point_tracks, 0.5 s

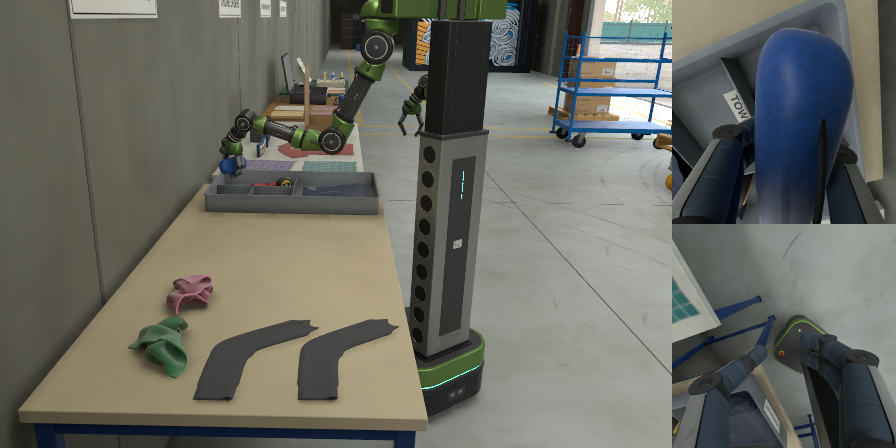R 350 -427 2841, -1 95 33, 97 9 -23, 36, tips 0 -27 146, 12 26 147, -12 26 147. L -413 -197 2437, -2 95 32, -90 -15 41, 0, tips 0 4 142, 12 -4 143, -12 -4 144. Base. Camera 1556, 2 -95 -32
0: (411.1, 105.9, 2.802)
1: (403.8, 131.4, 2.847)
2: (415.7, 132.1, 2.835)
3: (0.000, -0.027, 0.146)
4: (0.012, 0.026, 0.147)
5: (-0.012, 0.026, 0.147)
10: (231.0, 144.3, 2.399)
11: (230.1, 173.6, 2.441)
12: (234.2, 174.2, 2.433)
13: (0.000, 0.004, 0.142)
14: (0.012, -0.004, 0.143)
15: (-0.012, -0.004, 0.144)
base: (0.000, 0.000, 0.000)

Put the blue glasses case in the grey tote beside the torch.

0: (411.1, 105.9, 2.802)
1: (403.7, 131.4, 2.848)
2: (415.8, 132.1, 2.835)
10: (233.8, 138.6, 2.509)
11: (233.4, 166.6, 2.554)
12: (236.6, 167.3, 2.542)
13: (0.000, -0.005, 0.138)
14: (0.012, 0.005, 0.139)
15: (-0.012, 0.003, 0.142)
